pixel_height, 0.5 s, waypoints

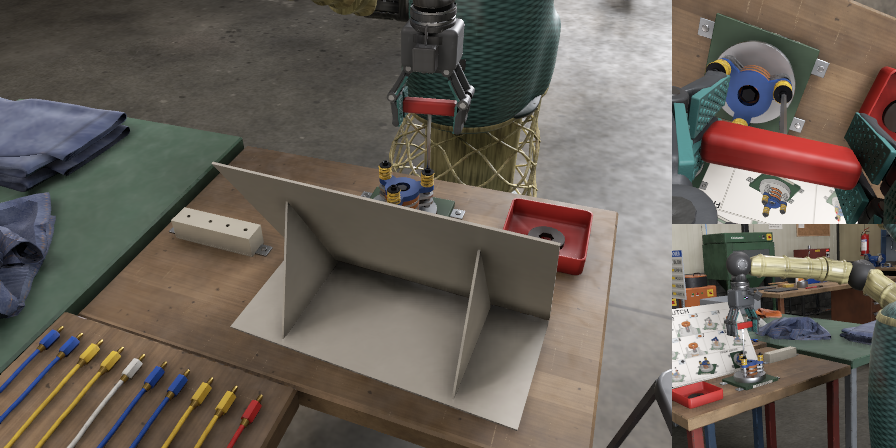R 116 457 833, 0 100 0, 93 0 -36, 82. Camera 658, -4 62 78, 100 7 0

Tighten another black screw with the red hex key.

R429118197500500500490
